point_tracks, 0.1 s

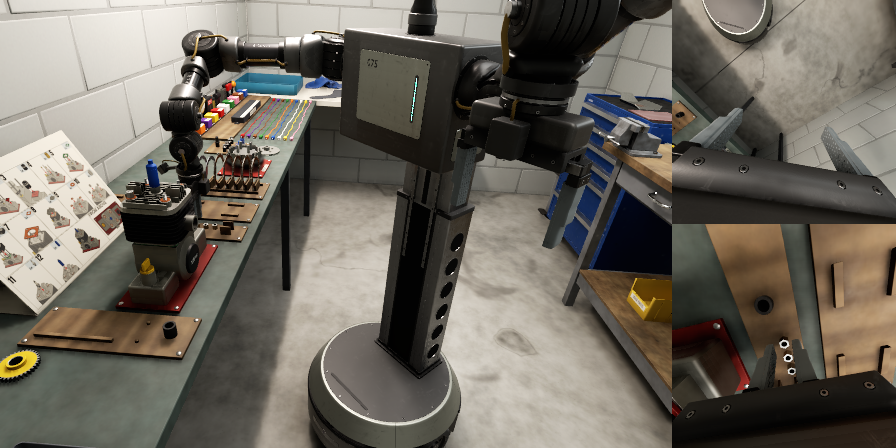R -398 -22 1187, -4 87 48, 7 -48 87, 24. L 193 -12 482, -5 87 49, 63 40 -66, 110. Base. Camera 1442, 5 -87 -49
0: (189.8, 176.2, 1.129)
1: (192.2, 219.0, 1.168)
2: (197.7, 211.8, 1.206)
10: (530.1, 108.2, 0.424)
11: (557.0, 236.6, 0.439)
12: (455.4, 192.7, 0.525)
base: (0.000, 0.000, 0.000)

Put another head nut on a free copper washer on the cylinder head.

0: (190.0, 177.4, 1.131)
1: (192.4, 220.1, 1.170)
2: (197.9, 212.9, 1.208)
10: (529.9, 108.2, 0.424)
11: (556.8, 236.6, 0.439)
12: (455.3, 192.7, 0.526)
